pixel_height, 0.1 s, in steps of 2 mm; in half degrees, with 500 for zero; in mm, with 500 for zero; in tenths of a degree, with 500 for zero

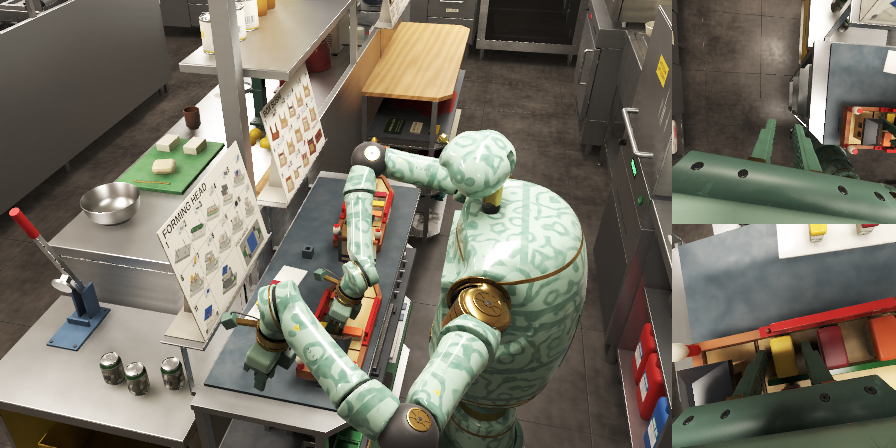R -42 1119 1160, -39 91 10, 25 0 97, 47. L -153 904 805, -23 97 11, 42 0 91, 24. Base. Camera 2081, -1 57 82, 100 2 0

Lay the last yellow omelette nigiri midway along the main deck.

R328325483 L264377588 B500500500
